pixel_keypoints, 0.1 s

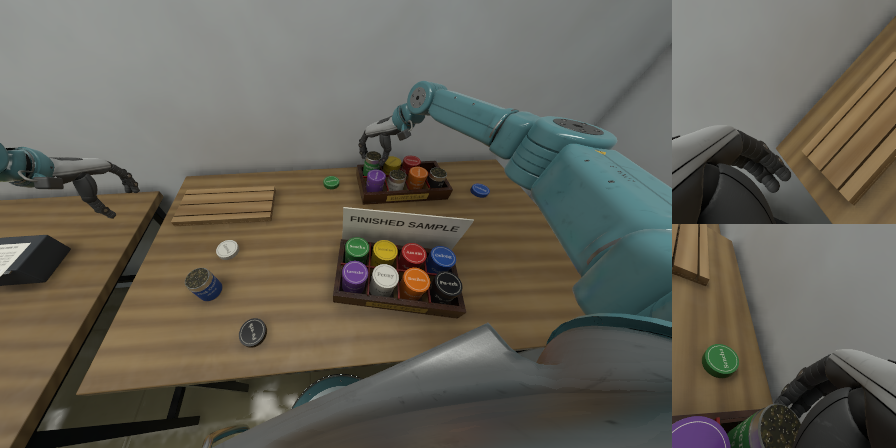R 116 -206 697, -2 63 78, -77 -51 39, 46, tips 15 16 124, 22 77 125, 4 77 125. L -500 -56 520, 0 62 78, -4 78 -62, 65, tips 15 -7 125, 22 -87 125, 4 -86 125. Base. Head -20 51. Camera 515, 0 -62 -78

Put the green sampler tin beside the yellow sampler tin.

R541353523542412525528403516t501510499i500495500m500498500 L238396500272485495298443504t500500500m500500500
